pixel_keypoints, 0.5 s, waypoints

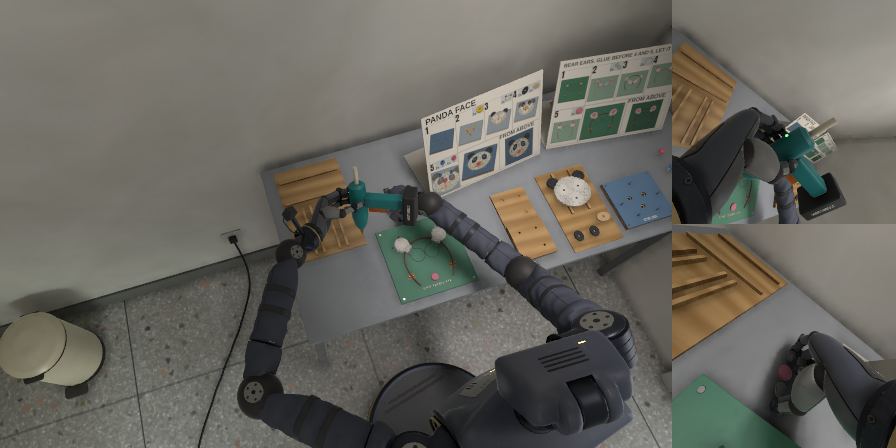R 184 -47 1591, -11 45 89, -46 -81 36, 22, tips 16 21 106, 17 73 107, 6 43 73, -10 40 66, -21 39 59. L 51 -62 1213, 95 -30 8, 26 59 -76, 35, tips 15 -24 124, 21 -74 125, 4 -75 125, -13 -75 121, -28 -71 109. Base. Camera 1440, -1 -40 -92

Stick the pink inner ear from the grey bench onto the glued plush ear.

R563449500557483501553471499t501503500i501495500m500500500r500500500l500500500 L474483500522468504517455495t504460482i499525493m501510498r500504500l501503500 B500500500
